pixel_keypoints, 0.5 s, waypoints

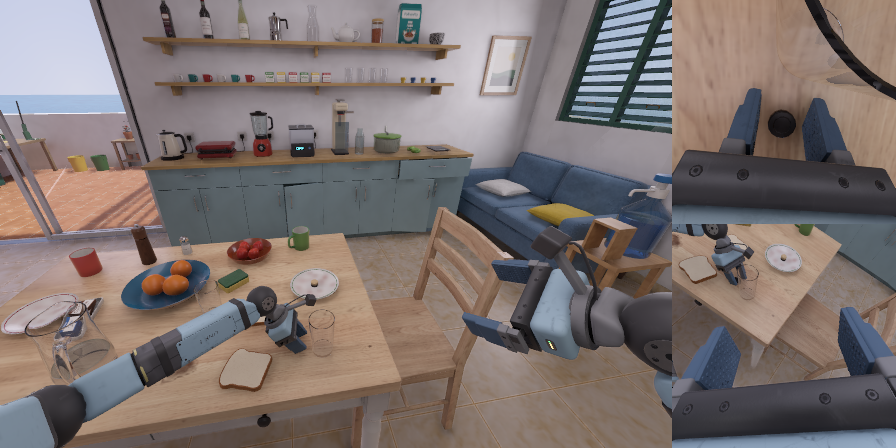R 229 107 400, -53 2 85, 63 -65 41, 94. L -105 330 769, 50 76 42, 7 45 -89, 41. Camera 663, 0 -89 -45

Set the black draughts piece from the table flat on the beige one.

R762640500 L437628494462675510462660480
